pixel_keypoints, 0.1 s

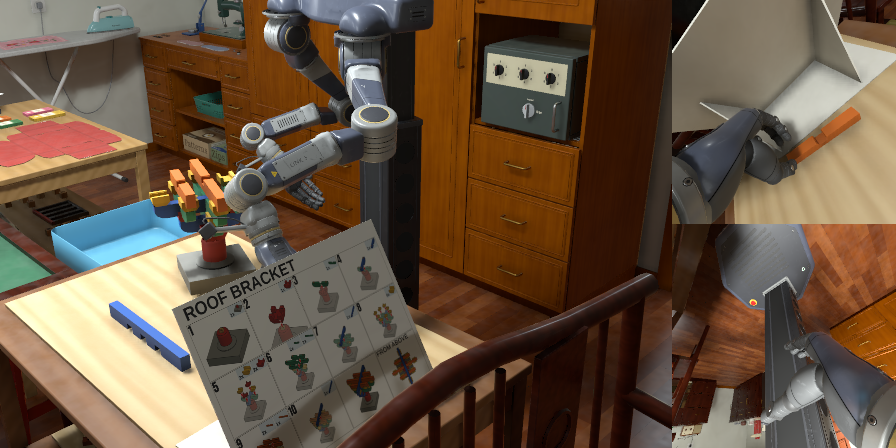R -66 -92 2157, 79 34 -51, 17 68 72, 96, tips 15 -12 123, 21 106 124, 4 106 125, -13 107 122, -28 104 102. L -94 165 1383, 5 91 42, -63 -30 72, 29, tips 15 -25 124, 24 -69 125, 6 -69 125, -10 -41 66, -21 -39 60. Base. Camera 1606, -3 -92 -40

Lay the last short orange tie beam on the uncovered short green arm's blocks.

R444430500t500500500 L447565499442645498461662497t500500500r500500499l501499499 B500500500
